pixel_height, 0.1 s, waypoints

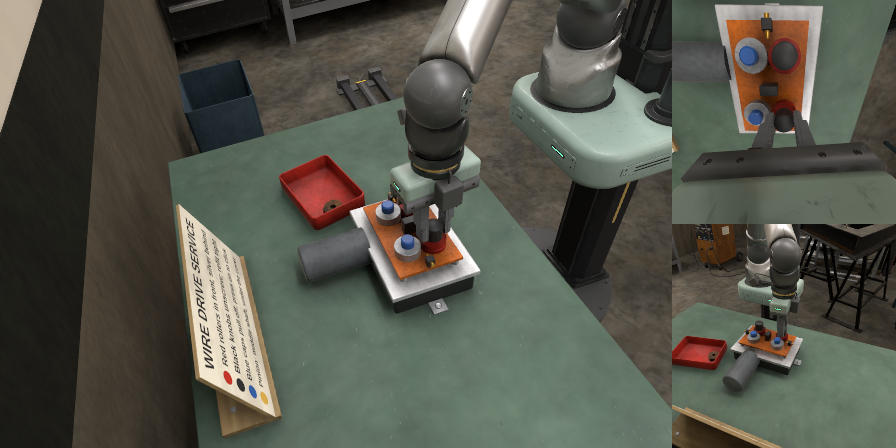R 79 543 507, 0 100 0, 92 0 39, 26. Camera 648, -8 71 70, 99 12 0

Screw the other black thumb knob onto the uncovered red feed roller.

R433226104500499500510
